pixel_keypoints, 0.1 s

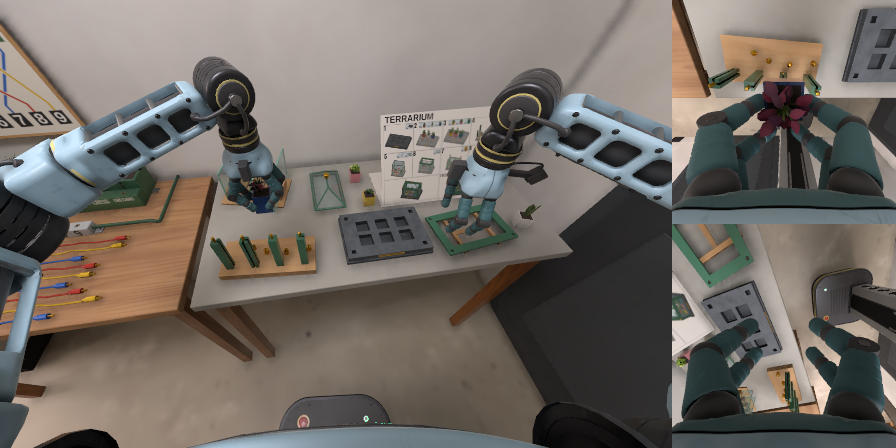R 245 -18 487, 0 63 78, -15 77 -62, 51, tips 19 -34 131, 19 34 131, -19 34 131, -19 -34 131. L -158 -51 514, 0 63 78, 99 -11 9, 34, tips 19 24 131, 19 -25 131, -19 -16 129, -19 16 130. Base. Head -3 51. Camera 637, 0 -63 -77

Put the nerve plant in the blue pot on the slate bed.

R649413499617465503623508495t500500500i500500500m500500500r500500500 L409390498434462497415463500t500494498i500509498m500500500r500500500 B501499500
